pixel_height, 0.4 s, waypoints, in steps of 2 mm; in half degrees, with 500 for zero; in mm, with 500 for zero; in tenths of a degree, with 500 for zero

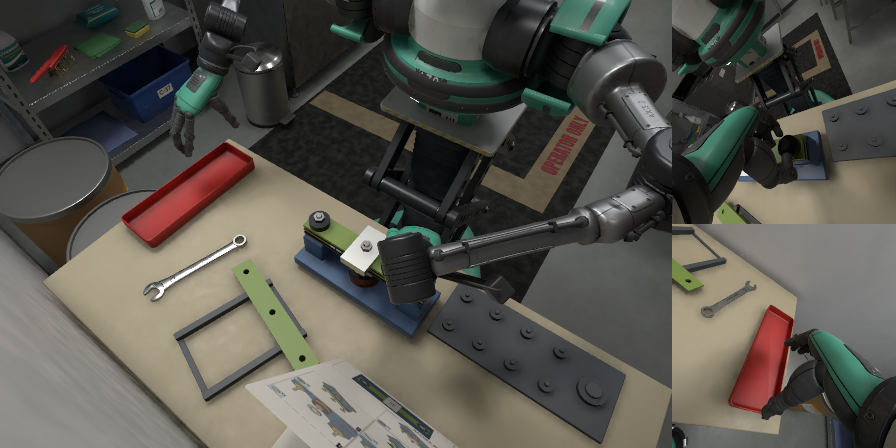R -276 587 669, 1 100 -1, -74 1 -67, 96, tips 15 -12 123, 21 106 124, 4 106 125, -13 107 122, -28 104 102. L 110 587 327, 0 100 0, -30 0 -95, 16, tips 17 -25 106, 17 -69 108, 6 -44 74, -10 -40 66, -21 -40 59. Base. Camera 1542, -2 80 60, 100 3 0

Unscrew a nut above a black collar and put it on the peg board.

R210135478 L416278478499514499499t500500500m500501499r500500500l499500500 B500500500
